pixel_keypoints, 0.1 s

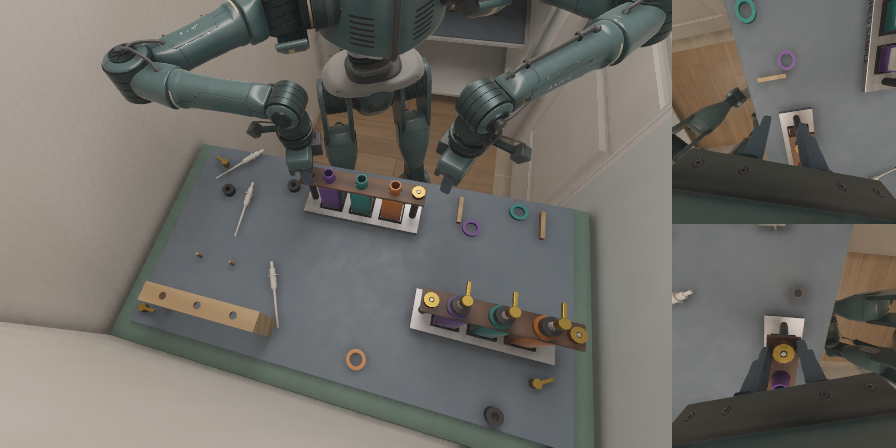R -63 -119 752, 9 40 91, -4 -91 40, 36. L 236 -90 675, 10 39 91, -61 75 -26, 36. Base. Camera 783, -9 -39 -91

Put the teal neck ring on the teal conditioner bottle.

R458361470470430474469399475 L643387508613456507635419511 B500500500
